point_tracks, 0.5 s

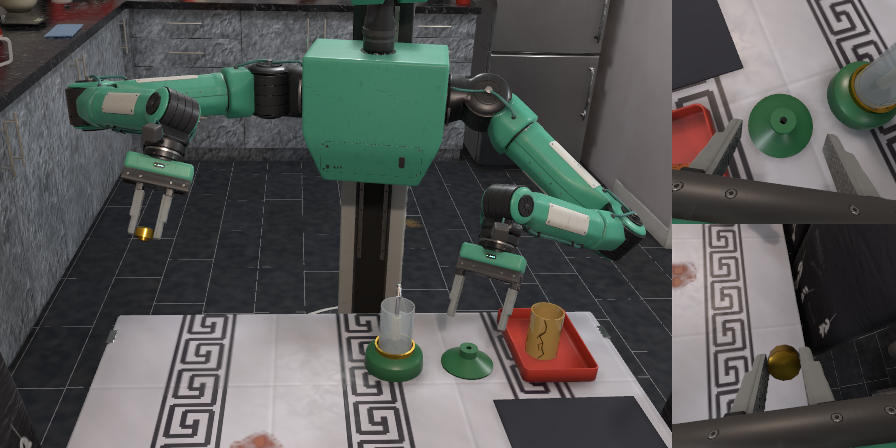R -317 9 1188, -18 97 -18, -97 -21 -16, 30. L 248 163 1257, -29 95 -11, -89 -22 39, 80. Base. Camera 779, 2 -90 -44
0: (160.7, 160.0, 1.210)
1: (159.6, 231.8, 1.192)
2: (129.1, 225.5, 1.185)
10: (494.1, 250.4, 1.270)
11: (448.9, 307.9, 1.277)
12: (504.2, 323.6, 1.237)
base: (0.000, 0.000, 0.000)

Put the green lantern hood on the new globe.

0: (160.7, 159.8, 1.210)
1: (150.5, 229.7, 1.190)
2: (138.4, 227.2, 1.187)
10: (491.5, 257.6, 1.268)
11: (451.6, 316.7, 1.271)
12: (495.8, 329.5, 1.240)
